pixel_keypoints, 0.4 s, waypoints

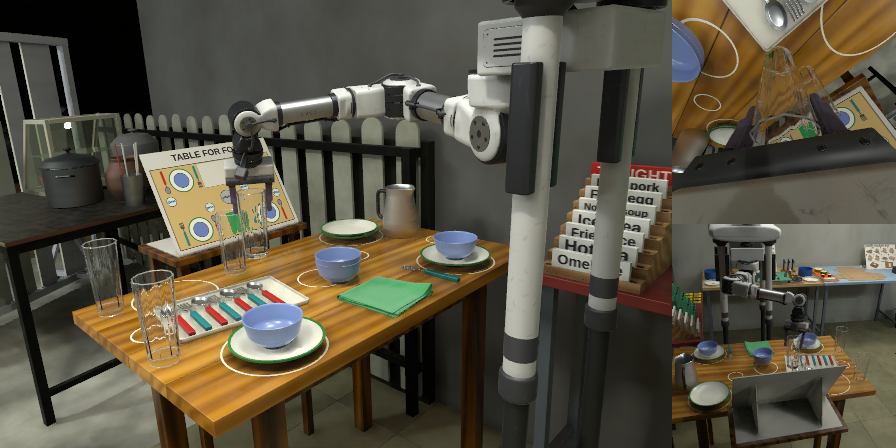R -202 -42 1266, -2 84 55, -98 9 -17, 69. Base. Camera 1216, -5 -96 -27

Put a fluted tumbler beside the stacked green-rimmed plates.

R455397553478461535450460564 B500500500
